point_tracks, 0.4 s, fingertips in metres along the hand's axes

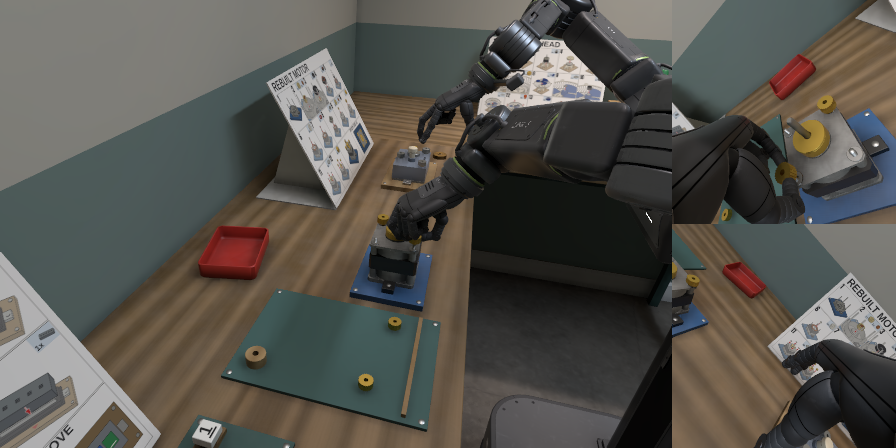R 224 -172 901, -2 86 51, -99 -7 8, 81, tips 13 -11 103, 20 88 105, 6 90 105, -8 34 56, -18 33 50. L 122 29 702, -2 86 51, 100 3 0, 7, tips 15 -25 90, 15 -51 92, 6 -38 53, -9 -36 47, -18 -35 43. Base. Camera 482, 2 -86 -51
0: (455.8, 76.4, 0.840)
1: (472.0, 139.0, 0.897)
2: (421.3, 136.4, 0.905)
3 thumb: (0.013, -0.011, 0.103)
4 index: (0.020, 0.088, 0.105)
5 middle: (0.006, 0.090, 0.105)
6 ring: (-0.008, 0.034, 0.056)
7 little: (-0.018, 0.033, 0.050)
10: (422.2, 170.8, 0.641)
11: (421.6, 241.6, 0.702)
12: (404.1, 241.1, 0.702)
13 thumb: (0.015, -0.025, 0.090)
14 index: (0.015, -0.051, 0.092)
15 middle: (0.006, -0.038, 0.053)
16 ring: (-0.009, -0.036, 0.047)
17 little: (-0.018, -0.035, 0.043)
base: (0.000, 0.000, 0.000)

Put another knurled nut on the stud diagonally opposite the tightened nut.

4 index: (0.020, 0.089, 0.104)
7 little: (-0.018, 0.033, 0.049)
10: (422.0, 174.9, 0.644)
11: (419.0, 245.0, 0.705)
12: (406.2, 244.6, 0.705)
13 thumb: (0.016, -0.032, 0.087)
14 index: (0.016, -0.044, 0.088)
